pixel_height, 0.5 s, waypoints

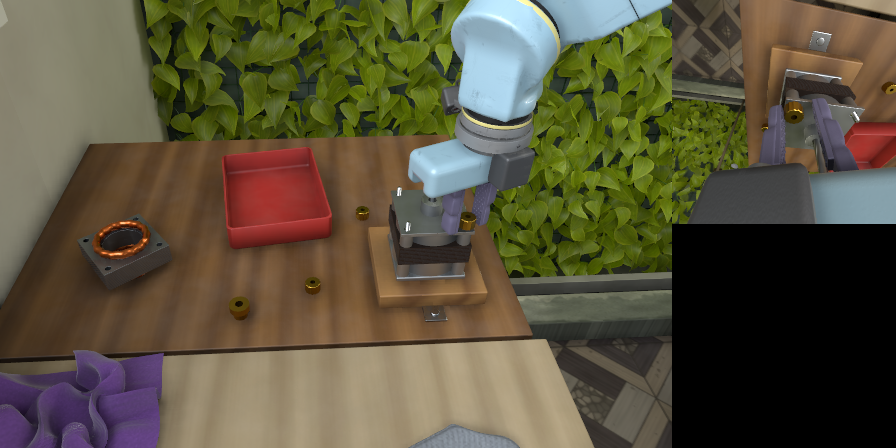R 148 357 455, 0 100 0, -91 0 -42, 26. Camera 463, 0 63 77, 100 -1 0

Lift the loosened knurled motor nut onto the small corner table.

R480217107500590500500
